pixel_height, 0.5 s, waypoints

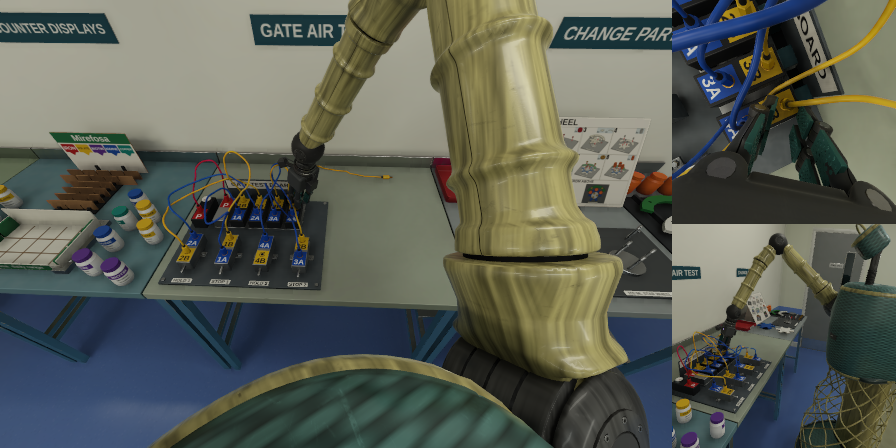R -123 589 681, -22 95 22, 68 -2 74, 28. Base. Head -30 46. Camera 670, 0 72 69, 100 0 0

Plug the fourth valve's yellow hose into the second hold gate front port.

R302177154486488483501 E501500
